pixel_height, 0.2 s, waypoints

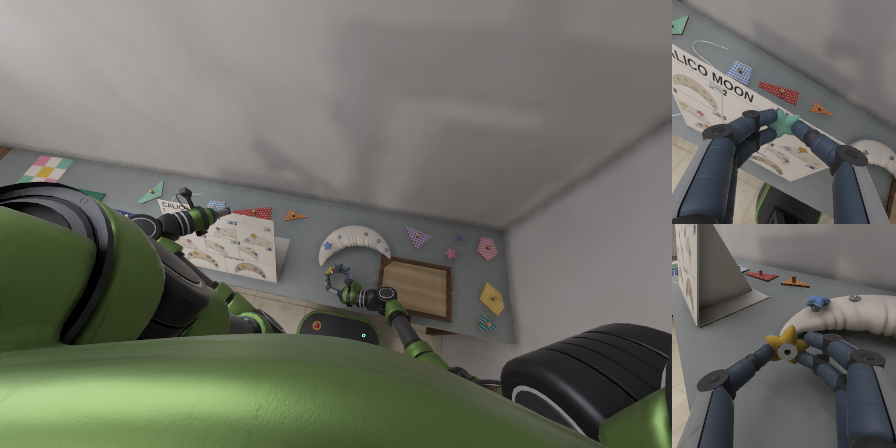R -15 938 238, -60 36 72, 77 0 64, 27, tips 0 -19 145, 12 30 146, -12 21 147. L -363 653 352, -4 81 59, 97 -11 22, 14, tips 0 16 145, 12 -15 146, -12 -15 146. Base. Head 11 64. Camera 985, 0 90 44, 100 0 0

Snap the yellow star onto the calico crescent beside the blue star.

R328278042513516508485t500505499i500499500m500493498 L216213332500500500486t500487495i500514494m500512495 B500500500
